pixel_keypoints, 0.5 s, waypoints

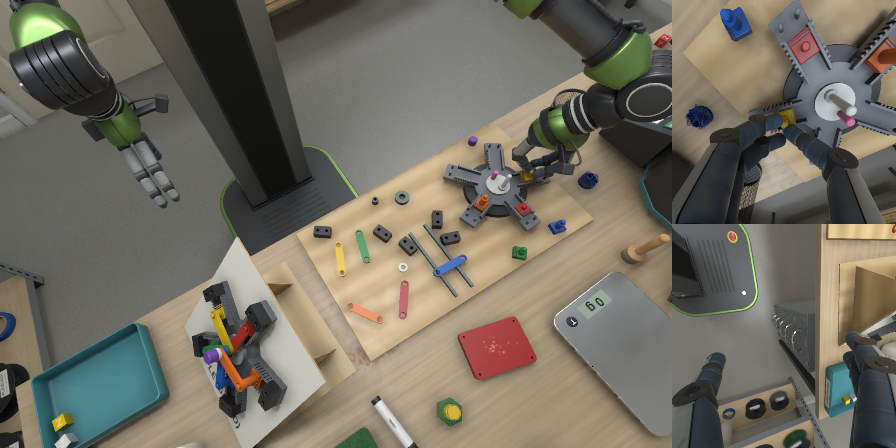R -317 -91 661, 22 63 75, 45 61 -65, 126, tips 0 -75 146, 12 74 147, -12 74 147. L 385 -112 717, 11 38 92, -98 -13 17, 0, tips 0 8 145, 12 -9 147, -12 -4 145. Base. Camera 697, -8 -42 -90

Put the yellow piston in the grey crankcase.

R280339501320393500331457500i500500500m500500500 L721359505687415505701416504t500496498i500507497m500500500 B500500500
